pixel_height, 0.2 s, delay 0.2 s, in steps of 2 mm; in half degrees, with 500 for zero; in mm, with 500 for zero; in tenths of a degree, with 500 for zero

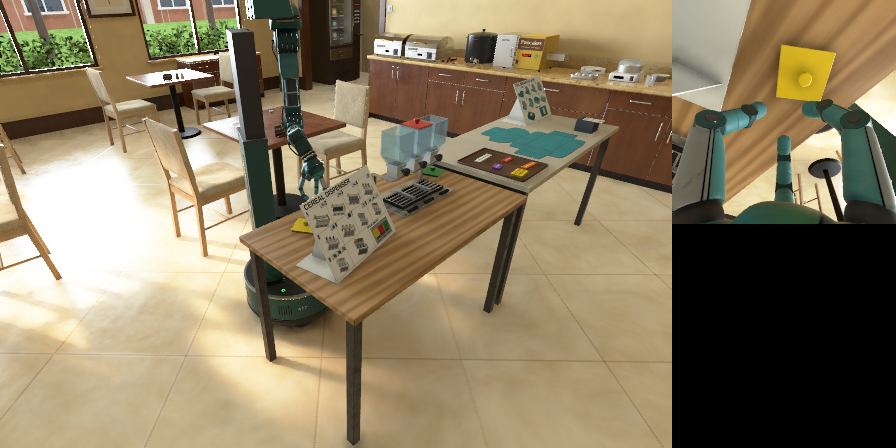R -102 725 1469, 1 100 2, -79 0 61, 49, tips 0 -32 152, 29 17 152, -29 16 153. Base. Camera 1613, -1 51 86, 100 2 0

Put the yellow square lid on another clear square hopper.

R305213405499514501501t500500501i500500500m500500500 B500500500
